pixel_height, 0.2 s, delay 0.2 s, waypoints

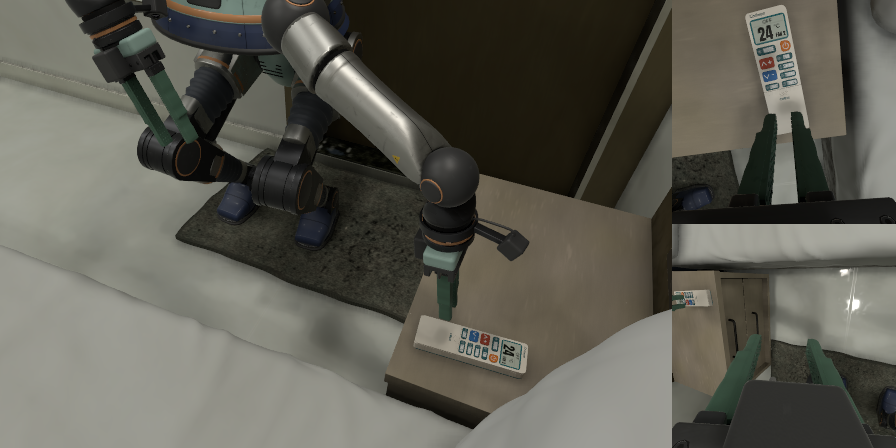R -216 429 595, 37 91 -21, -80 42 43, 46. L 170 603 436, 16 99 -6, -44 1 -90, 14. Camera 691, 1 71 70, 100 -2 0

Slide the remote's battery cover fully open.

R174134262 L467326055497489491554
